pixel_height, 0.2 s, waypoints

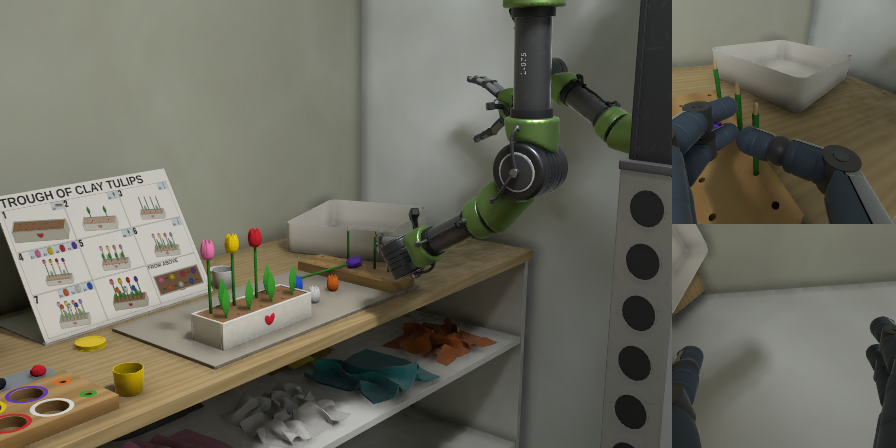R 353 238 2222, -60 12 79, -8 -99 9, 126, tips 0 -75 146, 12 74 147, -12 74 147. L 146 505 1935, -25 13 96, 97 0 25, 5, tips 0 -22 123, 12 -44 146, -12 -44 147. Base. Camera 611, 0 23 97, 100 0 0

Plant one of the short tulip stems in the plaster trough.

R476108372t500500500i500500500m500500500 L400239100500500501501t500500500i500500500m500500500 B500500500
